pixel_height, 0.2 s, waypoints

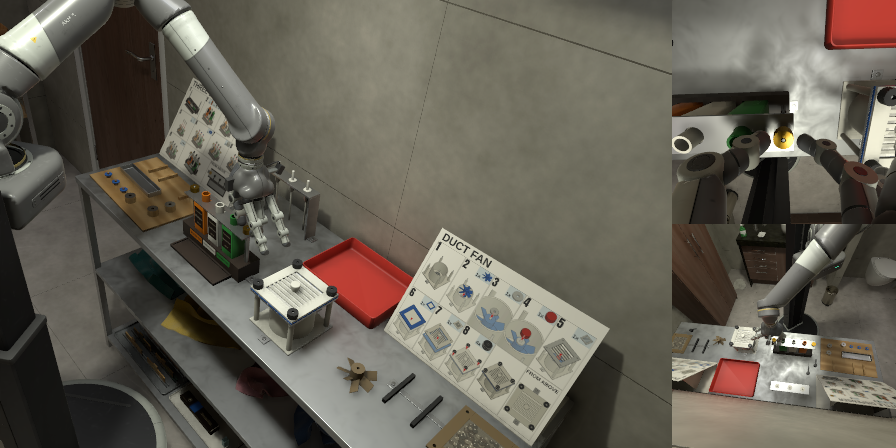R -124 804 1103, 0 100 0, 65 0 -76, 31, tips 0 -28 176, 30 123 158, 0 26 179, -30 119 162. Base. Camera 978, 7 57 82, 99 -13 0

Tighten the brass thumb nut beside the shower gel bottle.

R247223175500445500499t500500500i500501499m500500500r500505496 B500500500
